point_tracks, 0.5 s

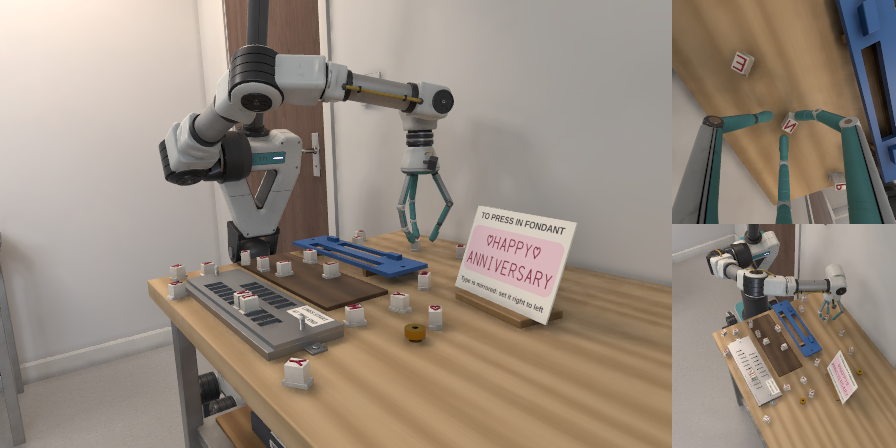R 193 28 1065, 4 98 19, -93 -3 36, 39, tips 0 -26 199, 22 13 200, -22 13 200. Camera 268, -4 -98 -19
0: (419.1, 182.7, 1.043)
1: (432.4, 235.7, 1.055)
2: (406.8, 234.6, 1.076)
3: (0.000, -0.026, 0.199)
4: (0.022, 0.013, 0.200)
5: (-0.022, 0.013, 0.200)

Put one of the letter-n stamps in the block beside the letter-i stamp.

0: (418.8, 185.8, 1.044)
1: (431.1, 238.6, 1.057)
2: (407.4, 237.6, 1.077)
3: (0.000, -0.024, 0.199)
4: (0.019, 0.012, 0.200)
5: (-0.019, 0.011, 0.200)
